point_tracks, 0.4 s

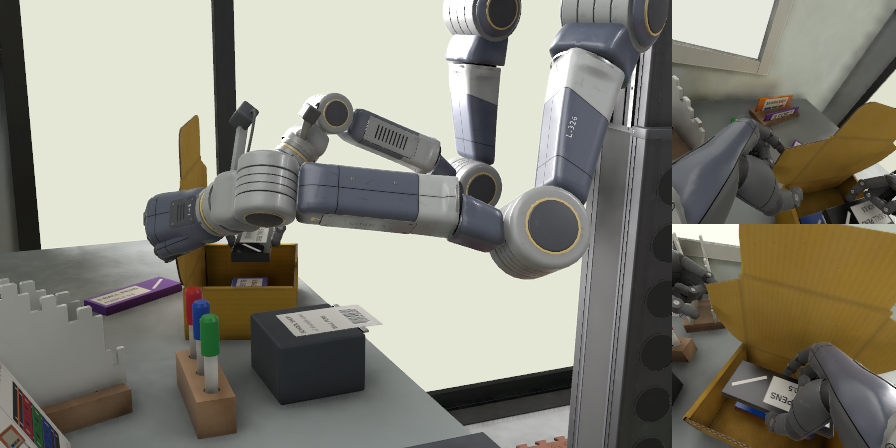R -125 22 1238, 1 97 -24, -100 0 -3, 32, tips 15 14 124, 15 78 125, 6 45 63, -10 42 56, -22 42 51. L -193 7 1062, -3 28 96, 100 -1 3, 32, tips 15 -14 124, 16 -79 125, 6 -44 75, -10 -40 66, -21 -39 59. Base. Camera 444, 0 -97 -25
0: (253.7, 161.9, 1.267)
1: (269.8, 237.4, 1.239)
2: (235.2, 237.4, 1.238)
3: (0.015, 0.014, 0.124)
4: (0.015, 0.078, 0.125)
5: (0.006, 0.045, 0.063)
6: (-0.010, 0.042, 0.056)
7: (-0.022, 0.042, 0.051)
10: (171.2, 200.3, 0.947)
11: (206.3, 228.1, 1.063)
12: (166.0, 228.4, 1.061)
13: (0.015, -0.014, 0.124)
14: (0.016, -0.079, 0.125)
15: (0.006, -0.044, 0.075)
16: (-0.010, -0.040, 0.066)
17: (-0.021, -0.039, 0.059)
base: (0.000, 0.000, 0.000)

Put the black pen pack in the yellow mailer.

0: (246.9, 190.9, 1.278)
1: (257.8, 266.4, 1.250)
2: (233.5, 266.5, 1.249)
3: (0.016, 0.033, 0.121)
4: (0.016, 0.061, 0.123)
6: (-0.011, 0.042, 0.056)
7: (-0.021, 0.041, 0.052)
10: (171.2, 200.3, 0.947)
11: (206.5, 228.1, 1.063)
12: (165.8, 228.4, 1.061)
14: (0.016, -0.080, 0.125)
